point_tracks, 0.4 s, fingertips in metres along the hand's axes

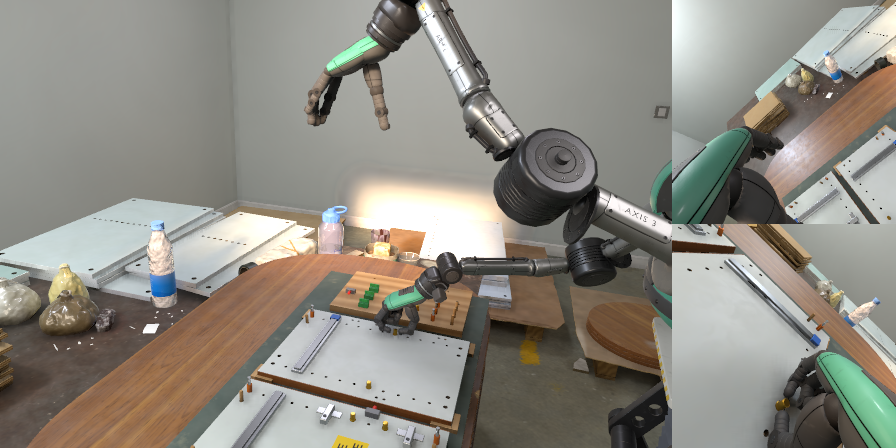R 146 276 1265, -9 94 34, -98 -14 14, 8, tips 17 31 105, 18 63 107, 7 44 70, -10 41 60, -22 40 55. L 25 -173 842, -2 94 33, 90 16 -41, 96, tips 15 12 123, 21 -106 124, 4 -106 125, -13 -107 122, -28 -104 102. Base. Camera 884, 2 -94 -33
0: (399.5, 290.6, 1.224)
1: (398.8, 334.4, 1.263)
2: (387.7, 332.5, 1.267)
3 thumb: (0.017, 0.031, 0.105)
4 index: (0.018, 0.063, 0.107)
5 middle: (0.007, 0.044, 0.070)
6 ring: (-0.010, 0.041, 0.060)
7 little: (-0.022, 0.040, 0.055)
10: (352.5, 42.6, 0.803)
11: (382.8, 121.9, 0.819)
12: (319.3, 116.5, 0.866)
13 thumb: (0.015, 0.012, 0.123)
14 index: (0.021, -0.106, 0.124)
15 middle: (0.004, -0.106, 0.125)
16 ring: (-0.013, -0.107, 0.122)
17 little: (-0.028, -0.104, 0.102)
base: (0.000, 0.000, 0.000)

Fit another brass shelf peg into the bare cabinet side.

0: (399.6, 287.0, 1.222)
1: (399.1, 331.1, 1.261)
2: (387.6, 329.1, 1.265)
3 thumb: (0.017, 0.030, 0.106)
4 index: (0.018, 0.064, 0.108)
5 middle: (0.007, 0.044, 0.074)
6 ring: (-0.010, 0.039, 0.064)
7 little: (-0.022, 0.040, 0.058)
10: (352.4, 42.7, 0.802)
11: (382.8, 122.0, 0.818)
12: (319.3, 116.6, 0.866)
